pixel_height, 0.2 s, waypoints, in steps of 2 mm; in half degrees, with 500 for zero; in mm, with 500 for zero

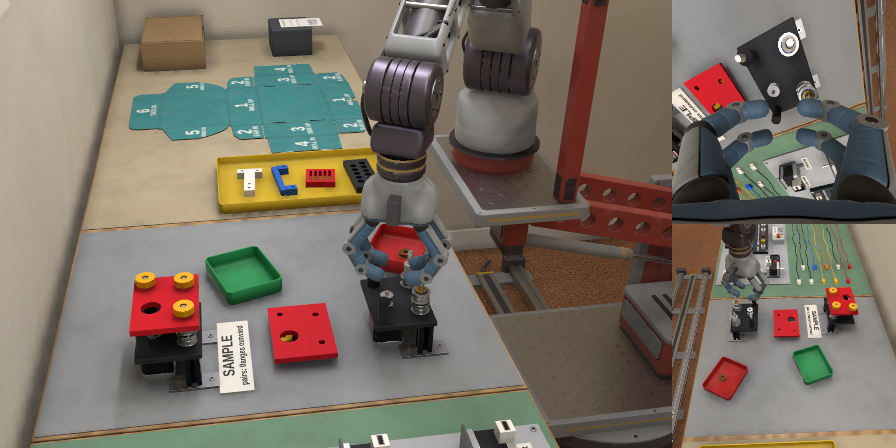R 79 582 885, 0 100 1, 97 0 -24, 27, tips 19 -22 131, 18 21 131, -18 21 131, -18 -21 131. Camera 1502, 0 50 87, 100 0 0

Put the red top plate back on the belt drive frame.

R383273460501551500499t500500500i500500500m500500500r500500500
